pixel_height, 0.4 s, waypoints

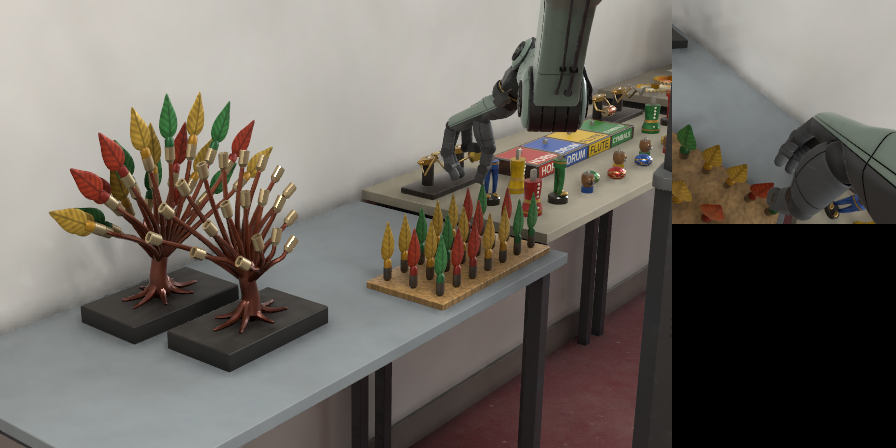R 253 621 2096, -1 100 0, -77 0 63, 31, tips 20 31 149, 30 80 150, 8 81 150, -13 48 80. Camera 780, 0 33 94, 100 1 0

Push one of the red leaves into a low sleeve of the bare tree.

R467178145500499500489t500506500i500494500m500493500r500501500
